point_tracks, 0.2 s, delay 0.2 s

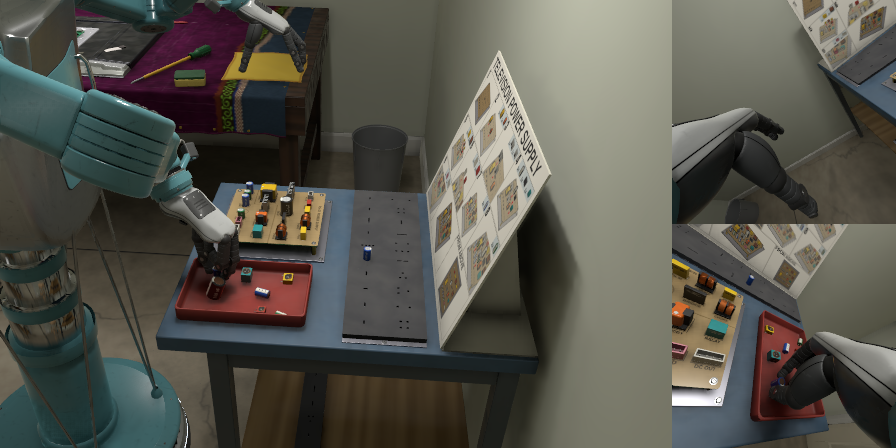R -185 71 1010, -2 83 56, 83 33 -45, 5, tips 15 33 124, 16 62 125, 7 45 63. L -133 -325 1341, -2 83 56, -99 4 -10, 96, tips 15 12 123, 21 -106 124, 4 -106 125. Base. Camera 654, 2 -83 -56
0: (209.3, 203.4, 0.943)
1: (210.0, 265.7, 1.016)
2: (222.2, 271.6, 1.004)
3: (0.015, 0.033, 0.124)
4: (0.016, 0.062, 0.125)
5: (0.007, 0.045, 0.063)
10: (268.6, 6.3, 1.273)
11: (242.3, 65.9, 1.335)
12: (298.8, 64.9, 1.346)
13: (0.015, 0.012, 0.123)
14: (0.021, -0.106, 0.124)
15: (0.004, -0.106, 0.125)
base: (0.000, 0.000, 0.000)

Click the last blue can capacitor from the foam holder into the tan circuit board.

0: (208.7, 197.7, 0.937)
1: (207.6, 259.9, 1.012)
2: (223.7, 267.6, 0.997)
3: (0.015, 0.027, 0.124)
4: (0.016, 0.066, 0.125)
5: (0.007, 0.044, 0.070)
10: (268.6, 6.3, 1.274)
11: (242.3, 65.9, 1.335)
12: (298.8, 64.9, 1.347)
